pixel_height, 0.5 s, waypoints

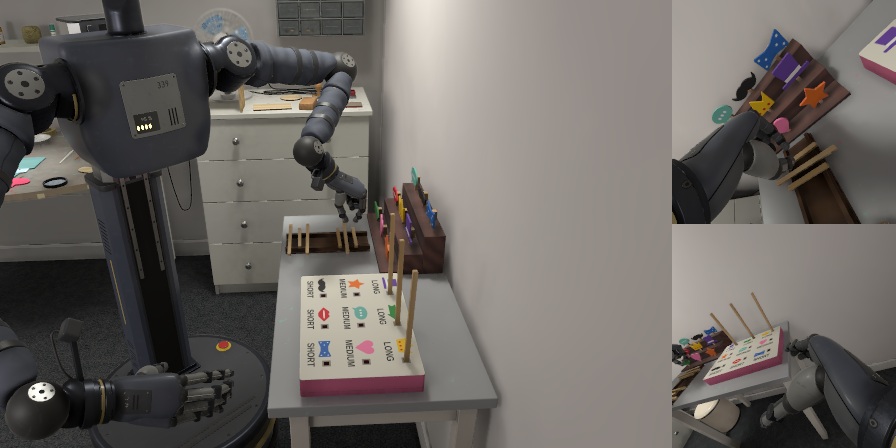R -231 593 642, 30 46 84, 95 -8 -29, 96, tips 15 -12 123, 21 106 124, 4 106 125, -13 107 122, -28 104 102. L 32 627 1245, -1 98 20, -100 0 -6, 2, tips 15 -34 125, 16 -60 126, 6 -44 74, -10 -40 66, -21 -39 60. Base. Camera 719, 0 46 89, 100 1 0

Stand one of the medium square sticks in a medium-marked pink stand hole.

R193372126 L307227056546501502501t500500500i500500500m500500500r500500500l500500500
